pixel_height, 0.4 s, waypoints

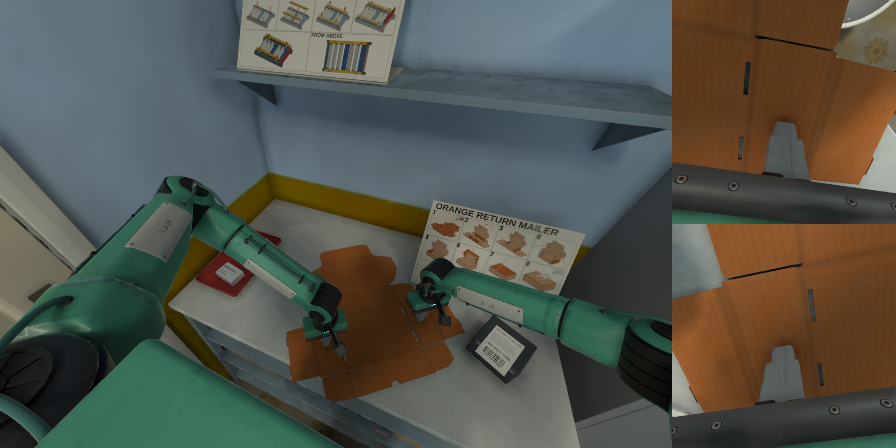R 263 739 398, 0 100 -1, -97 0 -25, 0. L -30 739 322, 0 100 0, -97 0 -25, 0. Base. Camera 765, 0 66 75, 100 0 0

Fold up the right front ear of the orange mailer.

R419317018500500500500 L325341017500500500500 B500500500
